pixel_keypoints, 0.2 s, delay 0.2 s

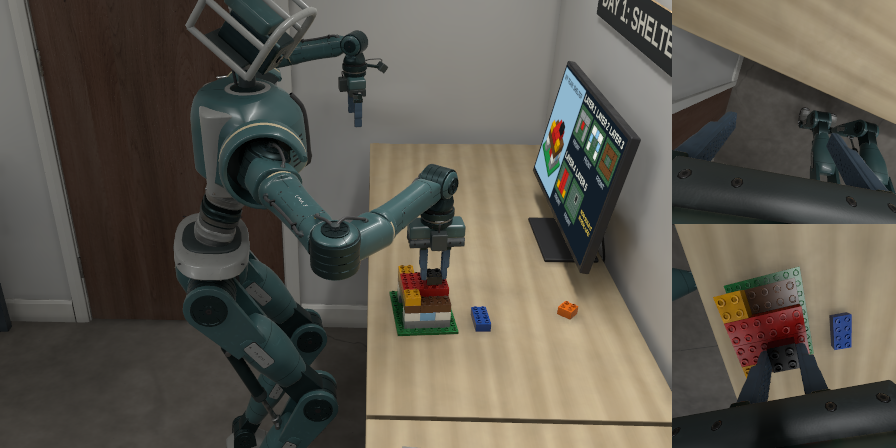R 204 102 1544, 2 88 47, 100 -4 4, 31. L 54 -312 2130, 2 88 48, 13 47 -87, 110. Base. Camera 934, -1 -88 -47

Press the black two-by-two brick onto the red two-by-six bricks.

R599505505591581505601580504 B500500500
